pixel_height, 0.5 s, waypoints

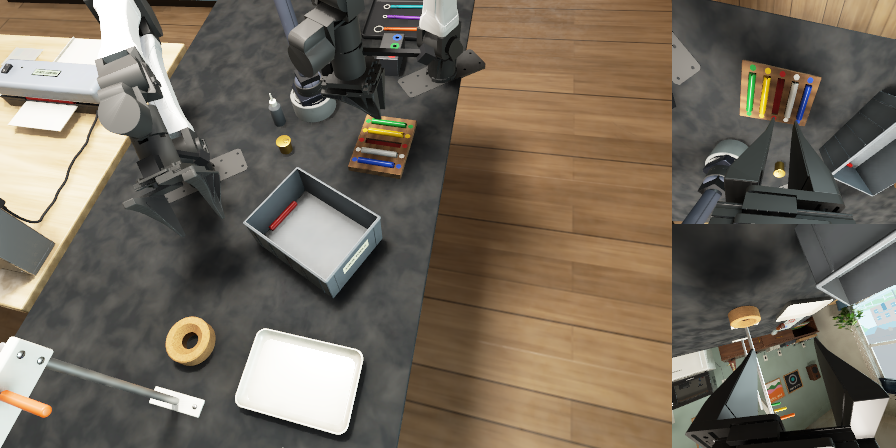R -324 595 371, 32 56 -76, 95 -16 28, 75. L -8 606 596, 4 100 -3, -30 -2 -95, 24. Camera 730, -13 86 50, 99 15 0

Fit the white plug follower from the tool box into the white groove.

done
